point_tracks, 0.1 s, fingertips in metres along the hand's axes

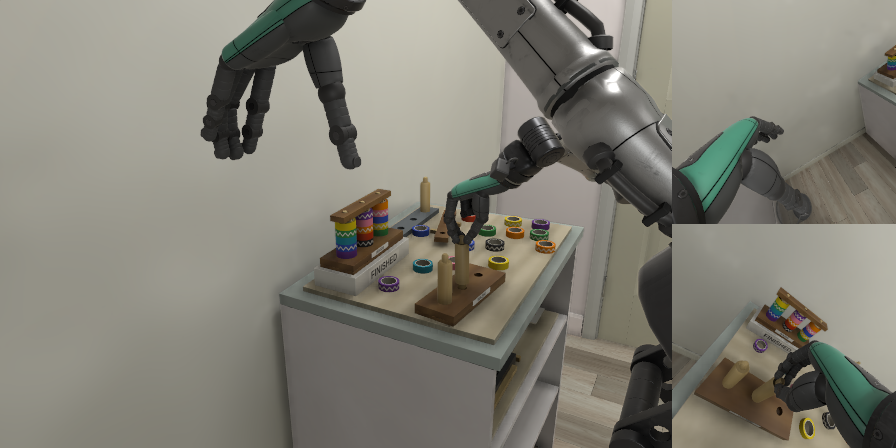R 236 23 1009, -1 91 40, -76 -27 59, 2, tips 16 40 123, 24 59 125, 6 57 124, -10 43 56, -22 42 51. L -38 -67 487, 5 93 36, 83 16 -53, 96, tips 15 12 123, 21 -106 124, 4 -106 125, -13 -107 122, -28 -104 102. Base. Camera 532, -5 -93 -36
0: (470.8, 173.5, 0.961)
1: (469.0, 237.6, 1.003)
2: (458.1, 234.1, 1.016)
3 thumb: (0.016, 0.040, 0.123)
4 index: (0.024, 0.059, 0.125)
5 middle: (0.006, 0.057, 0.124)
6 ring: (-0.010, 0.043, 0.056)
7 little: (-0.022, 0.042, 0.051)
10: (281.1, 1.2, 0.444)
11: (347.4, 153.8, 0.456)
12: (243.3, 141.8, 0.518)
13 thumb: (0.015, 0.012, 0.123)
14 index: (0.021, -0.106, 0.124)
15 middle: (0.004, -0.106, 0.125)
16 ring: (-0.013, -0.107, 0.122)
17 little: (-0.028, -0.104, 0.102)
base: (0.000, 0.000, 0.000)

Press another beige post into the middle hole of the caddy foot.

0: (470.6, 176.9, 0.963)
1: (468.1, 240.3, 1.006)
2: (458.3, 237.1, 1.018)
3 thumb: (0.017, 0.050, 0.119)
4 index: (0.022, 0.051, 0.122)
5 middle: (0.006, 0.054, 0.123)
6 ring: (-0.011, 0.044, 0.055)
10: (281.0, 1.3, 0.444)
11: (347.3, 153.9, 0.456)
12: (243.2, 141.8, 0.518)
